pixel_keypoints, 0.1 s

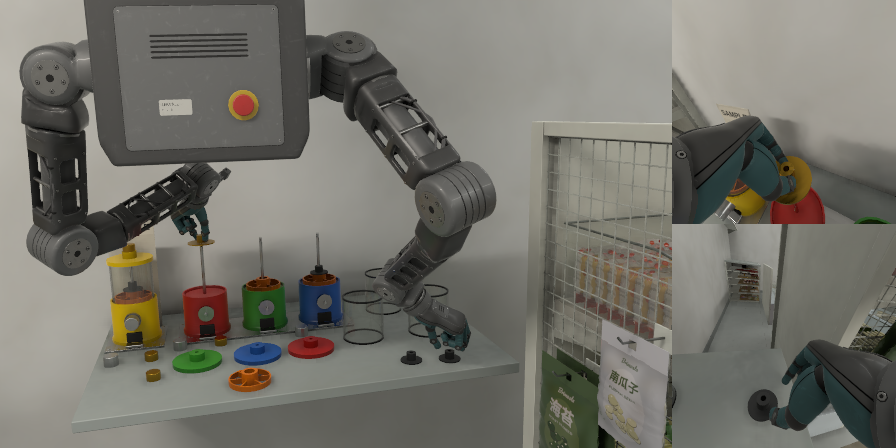R 256 272 1348, 15 82 56, 95 3 -30, 23, tips 15 21 124, 15 74 125, 6 44 74, -10 41 66. L -355 32 1562, 22 82 52, 84 11 -53, 7, tips 16 -30 124, 16 -60 125, 7 -45 63, -10 -43 56. Base. Camera 572, -3 -98 -19

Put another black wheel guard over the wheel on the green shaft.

R609620500601677501623680499t500500500i500500500m500500500r500500500 L348462501367521502361519499t503481494i503519493m500500500r500500500 B500500500
